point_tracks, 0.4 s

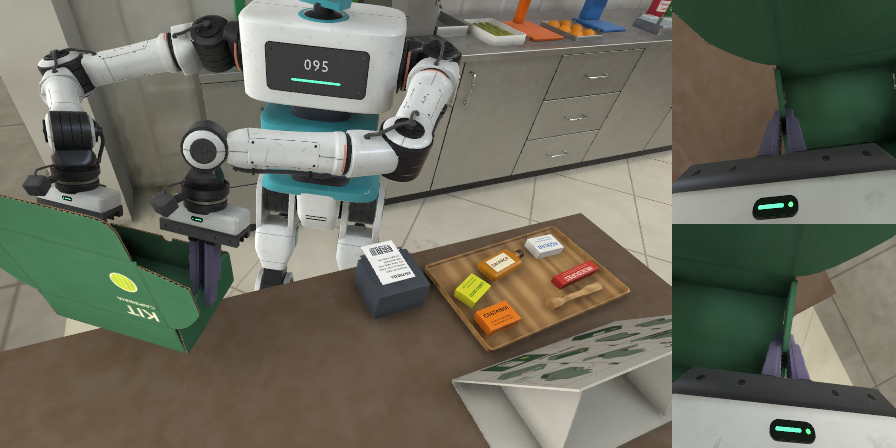R -457 86 737, -14 90 40, -96 -22 16, 9. L -221 121 673, -14 90 41, -96 -22 16, 9. Base. Camera 1502, 6 -74 -67
0: (80.3, 210.1, 0.689)
1: (94.7, 271.5, 0.735)
2: (81.3, 267.8, 0.739)
10: (204.6, 230.9, 0.624)
11: (196.7, 292.3, 0.675)
12: (212.2, 296.5, 0.671)
base: (0.000, 0.000, 0.000)

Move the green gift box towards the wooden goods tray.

0: (120.7, 221.2, 0.693)
1: (131.3, 281.1, 0.739)
2: (121.6, 278.8, 0.742)
10: (250.8, 240.0, 0.636)
11: (242.6, 300.8, 0.686)
12: (253.6, 303.3, 0.683)
base: (0.000, 0.000, -0.001)
